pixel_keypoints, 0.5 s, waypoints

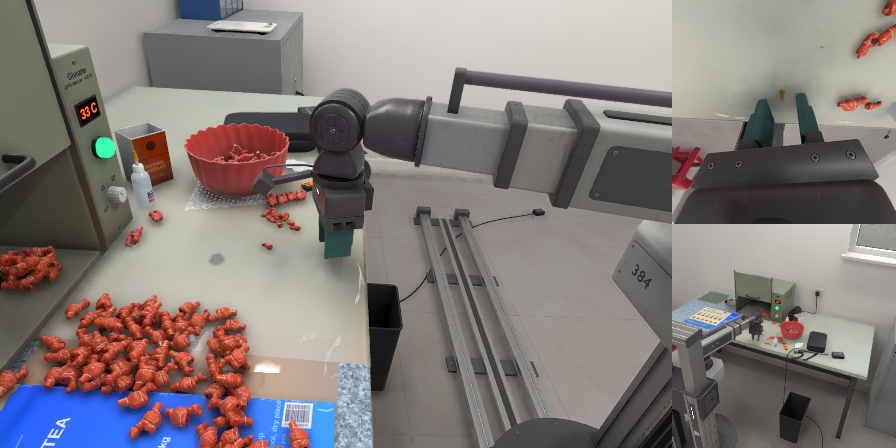R -2 25 617, -5 84 55, -22 -54 81, 30. Camera 1148, 5 -84 -55

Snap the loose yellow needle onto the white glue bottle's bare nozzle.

R502429514501551514494522513
